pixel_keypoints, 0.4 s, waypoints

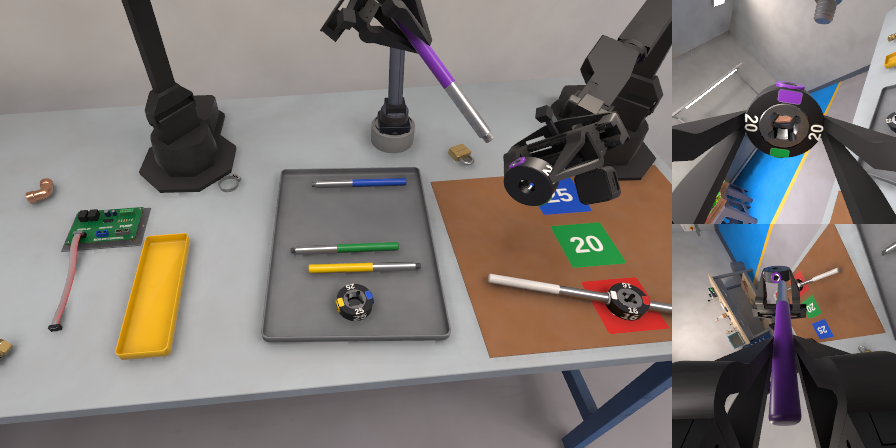R 102 -224 528, 80 53 29, -46 24 85, 15. L 247 -52 547, -64 60 -49, -51 14 85, 59. Camera 647, -2 -66 -75

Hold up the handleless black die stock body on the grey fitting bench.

R524138496608225506593244490 L730364499671444493719427508
